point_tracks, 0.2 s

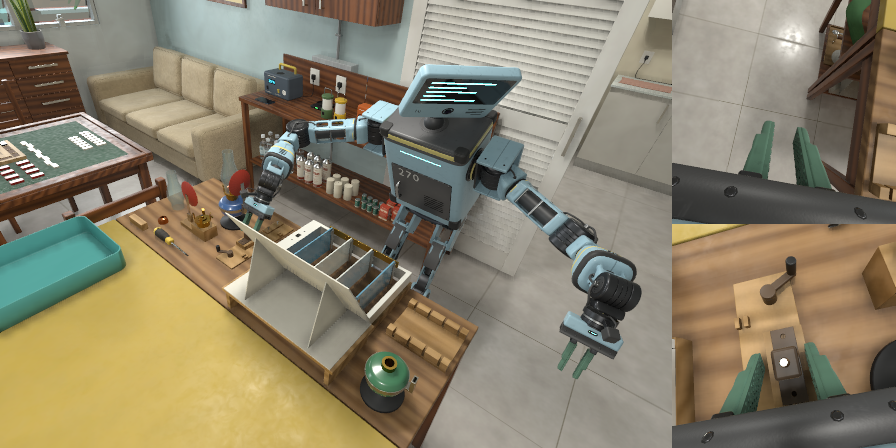R -331 27 1407, -41 91 12, -78 -41 46, 44. L 548 340 871, -34 91 23, -78 -41 47, 22. Base. Camera 942, 7 -80 -59
0: (260.0, 201.4, 1.394)
1: (253.6, 233.8, 1.393)
2: (242.2, 226.7, 1.422)
10: (594.1, 324.4, 0.844)
11: (559.0, 362.5, 0.881)
12: (578.2, 373.2, 0.861)
base: (0.000, 0.000, 0.000)

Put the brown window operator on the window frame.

0: (260.5, 204.5, 1.403)
1: (254.1, 236.7, 1.402)
2: (242.8, 229.6, 1.432)
10: (594.2, 324.4, 0.844)
11: (559.1, 362.5, 0.881)
12: (578.3, 373.1, 0.861)
